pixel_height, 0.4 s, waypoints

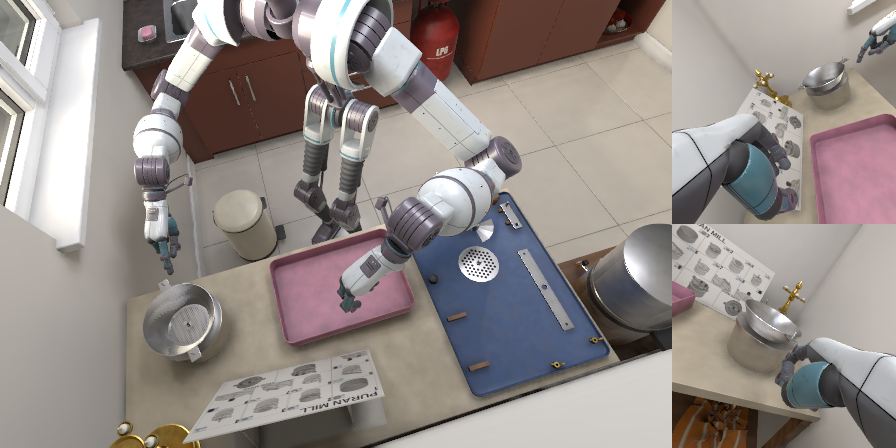R -604 1010 523, -1 97 -26, -5 -26 -96, 0, tips 45 96 117, 40 136 150, 8 50 80. L -19 867 316, -4 100 -3, 80 5 59, 29, tips 22 -33 153, 30 -83 154, 5 -83 154. Base. Camera 1113, -8 86 50, 100 9 0

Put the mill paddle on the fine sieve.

R173250102500500500500t500500500i500499500m500500500 L416263239502484498501t500500500i500500500m501500501 B500500500
